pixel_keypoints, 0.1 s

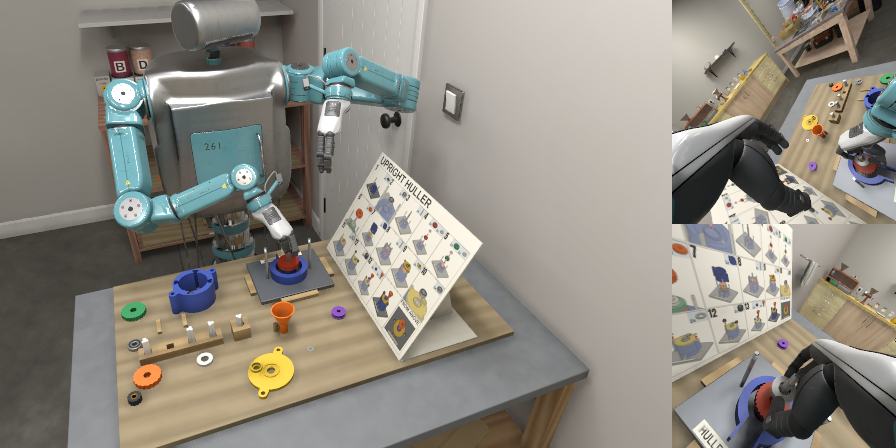R -124 71 1298, 17 74 65, 54 49 -69, 18, tips 17 24 107, 17 68 108, 6 45 62. L -19 -153 1176, -1 84 55, 14 -54 83, 68, tips 15 -5 124, 23 -88 126, 7 -88 125. Base. Camera 881, 1 -83 -55

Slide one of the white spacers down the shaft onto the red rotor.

R441491502450538498455544506t500503499i501494498m500500500 L491330500494390502488416497t500500500i500500500m500501500 B500500500
